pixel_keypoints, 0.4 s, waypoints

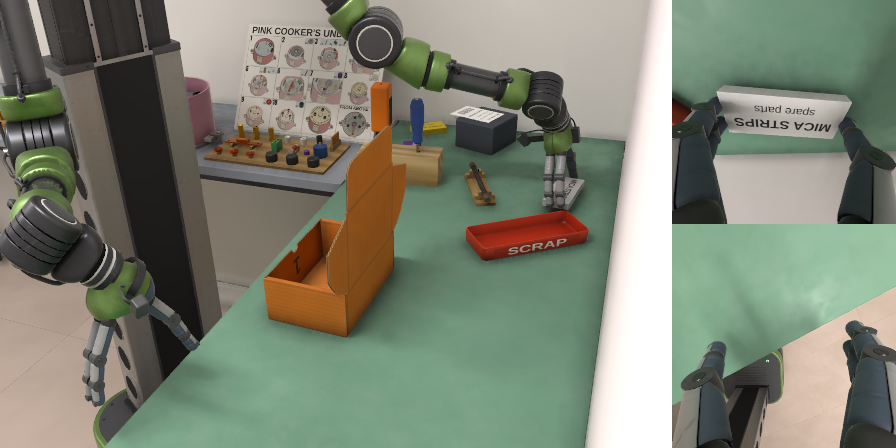R -264 195 949, 19 92 33, -73 36 -58, 126, tips 0 -76 146, 12 74 147, -12 74 147. L 491 -79 1478, 23 90 37, 52 -44 73, 125, tips 0 71 146, 12 -71 147, -12 -71 147. Base. Camera 696, -5 -88 -48

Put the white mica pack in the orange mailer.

R282590499353670499258745499t500500500i500500500m500500500 L723322479737387476720421482t500490503i500508502m500508502 B500500500
